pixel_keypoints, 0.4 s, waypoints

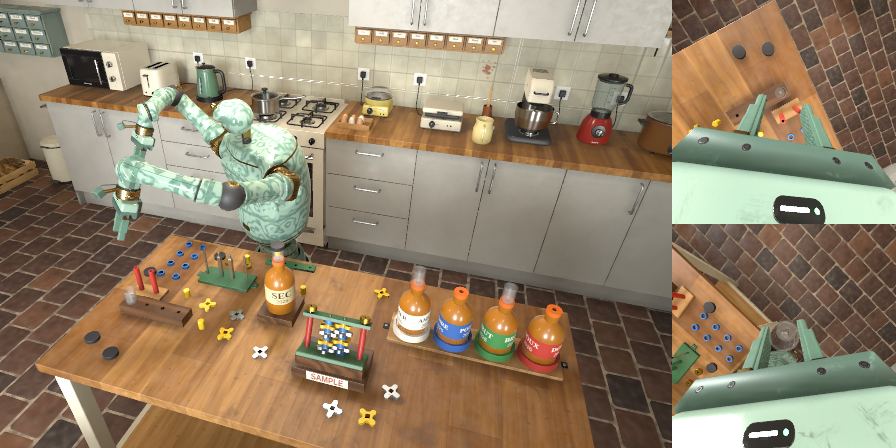R -799 -246 1819, -33 90 29, -64 -44 63, 37. L -669 24 1396, -34 89 32, -56 -46 69, 48. Base. Camera 1106, 2 -84 -54

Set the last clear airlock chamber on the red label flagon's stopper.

R308365500305410502301405498 L303521565295561562299577564 B500500500
